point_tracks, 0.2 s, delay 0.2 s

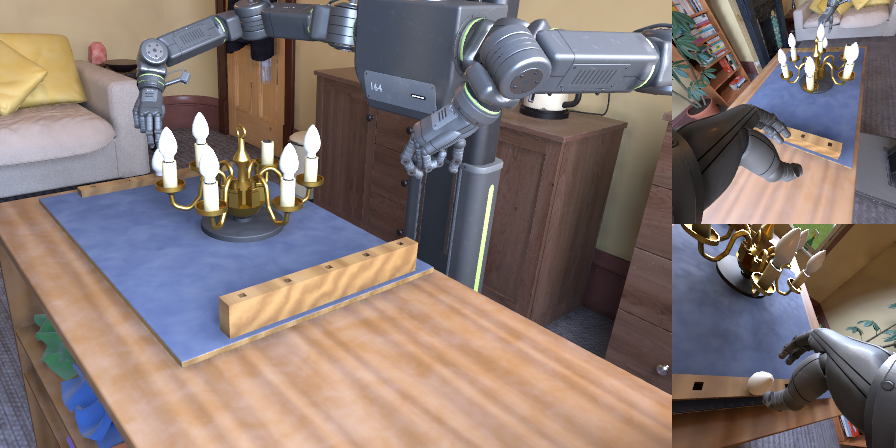R -423 -200 1424, -4 92 40, 12 40 -91, 48, tips 13 9 104, 20 70 105, 5 70 105, -9 34 55, -18 33 50. L 147 -85 889, 13 67 73, 99 -6 -12, 37, tips 12 -14 105, 20 -64 106, 5 -64 106, -9 -34 55, -18 -33 50. Base. Camera 521, 4 -92 -40
0: (152.1, 87.5, 1.376)
1: (158.3, 134.7, 1.455)
2: (153.9, 142.5, 1.393)
3: (0.013, 0.009, 0.104)
4: (0.020, 0.070, 0.105)
5: (0.005, 0.070, 0.105)
6: (-0.009, 0.034, 0.055)
7: (-0.018, 0.033, 0.050)
10: (433.8, 98.7, 0.801)
11: (454.2, 164.3, 0.885)
12: (415.1, 166.9, 0.892)
13: (0.012, -0.014, 0.105)
14: (0.020, -0.064, 0.106)
15: (0.005, -0.064, 0.106)
16: (-0.009, -0.034, 0.055)
17: (-0.018, -0.033, 0.050)
base: (0.000, 0.000, 0.000)

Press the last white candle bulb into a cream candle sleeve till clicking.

0: (153.4, 104.8, 1.392)
1: (159.5, 150.6, 1.471)
2: (155.2, 159.1, 1.409)
3: (0.013, 0.008, 0.104)
7: (-0.017, 0.033, 0.049)
10: (433.9, 98.8, 0.801)
11: (454.1, 164.4, 0.885)
12: (415.0, 166.9, 0.892)
16: (-0.009, -0.033, 0.055)
